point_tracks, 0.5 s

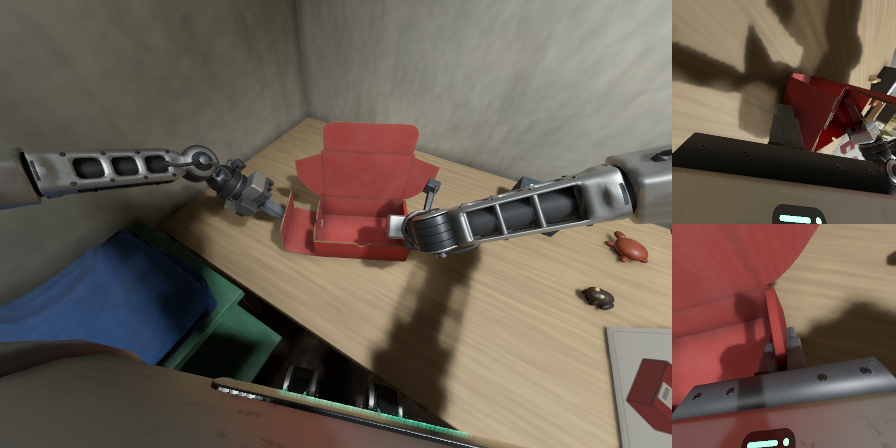R 167 4 565, 5 -4 100, 100 6 -5, 9. L -133 -23 562, 63 44 64, 77 -37 -51, 0. Base. Head 10 52. Camera 476, 0 -62 -79
0: (416.0, 227.2, 0.445)
1: (395.5, 224.2, 0.566)
2: (407.0, 224.9, 0.565)
10: (238.5, 188.3, 0.486)
11: (284.6, 212.3, 0.557)
12: (279.4, 215.5, 0.567)
base: (0.000, 0.000, 0.000)
head: (0.180, 0.906)

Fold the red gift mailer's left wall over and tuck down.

0: (414.5, 231.4, 0.452)
1: (396.6, 226.4, 0.572)
2: (404.5, 226.9, 0.571)
10: (260.0, 178.4, 0.432)
11: (300.8, 203.6, 0.526)
12: (293.8, 205.9, 0.534)
